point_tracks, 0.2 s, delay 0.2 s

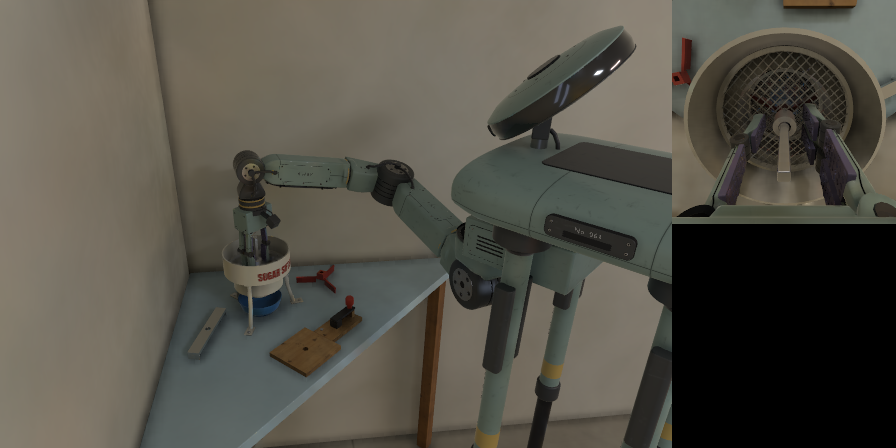R -202 89 1329, 1 90 43, -63 34 -69, 44. Base. Camera 800, -1 -90 -43
0: (252.1, 215.0, 1.278)
1: (265.0, 252.9, 1.351)
2: (246.6, 262.5, 1.307)
base: (0.000, 0.000, 0.000)

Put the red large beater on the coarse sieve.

0: (250.8, 193.1, 1.254)
1: (264.0, 232.9, 1.327)
2: (245.2, 242.0, 1.283)
